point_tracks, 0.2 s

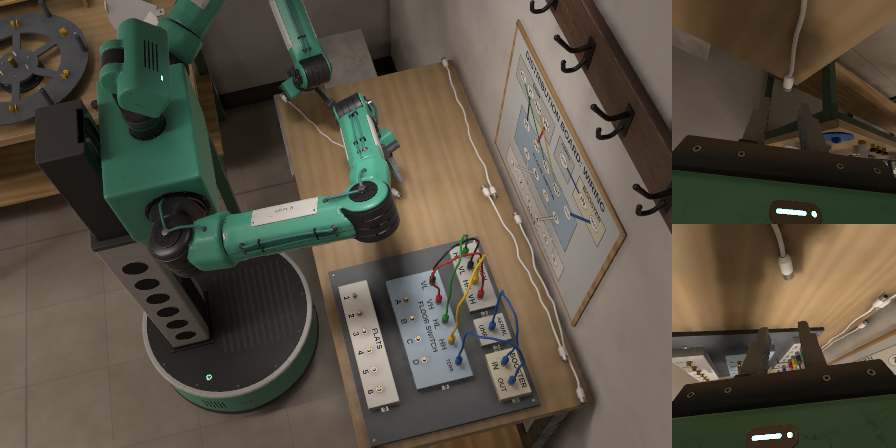R 137 -104 1730, 47 76 45, 79 -59 17, 32. L -118 -369 1924, -30 2 95, -78 56 -26, 32. Base. Camera 1542, -9 -49 -87
0: (368.6, 141.4, 1.675)
1: (382.3, 187.0, 1.725)
2: (398.7, 174.6, 1.734)
10: (303.3, 78.9, 1.809)
11: (284.5, 93.4, 1.917)
12: (299.6, 83.7, 1.930)
base: (0.000, 0.000, 0.000)

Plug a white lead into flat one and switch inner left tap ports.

0: (366.6, 138.3, 1.711)
1: (381.5, 183.9, 1.752)
2: (396.9, 171.6, 1.766)
10: (298.9, 79.3, 1.832)
11: (279.0, 91.1, 1.938)
12: (293.7, 81.2, 1.952)
